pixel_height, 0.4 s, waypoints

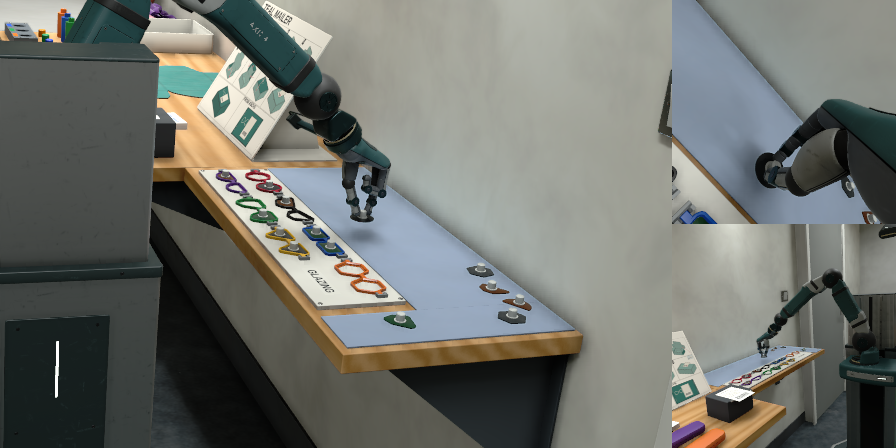R 112 601 1822, 4 100 1, 86 -4 51, 2, tips 15 34 124, 16 57 126, 7 45 64. Base. Camera 653, 4 33 94, 99 -11 0

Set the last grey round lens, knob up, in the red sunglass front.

R306177052501467500498t501510497i502490497m500500500 B500500500
